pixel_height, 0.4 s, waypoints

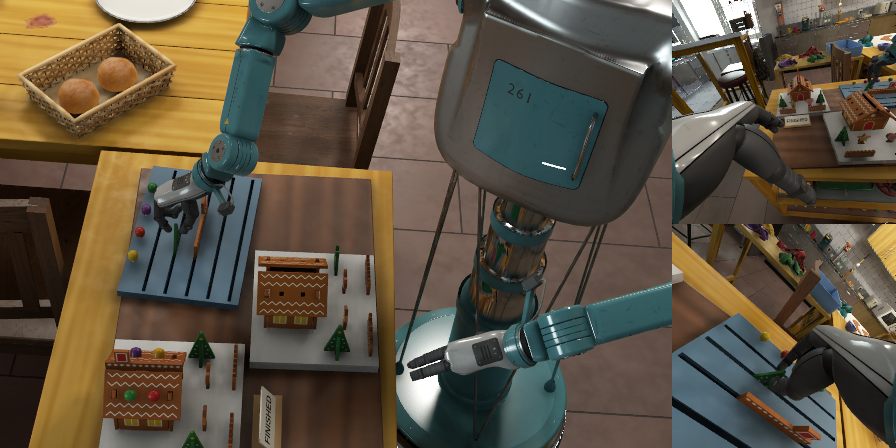R -182 1544 1372, 0 100 0, -100 0 8, 4, tips 15 33 124, 16 62 125, 7 43 74. L 286 1382 985, -20 87 46, 92 1 39, 96, tips 15 12 123, 21 -106 124, 4 -106 125. Base. Camera 1624, 6 74 67, 100 -8 0

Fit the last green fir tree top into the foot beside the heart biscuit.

R175226081500500500496t500504500i500496500m500500499 L447357241 B500500500
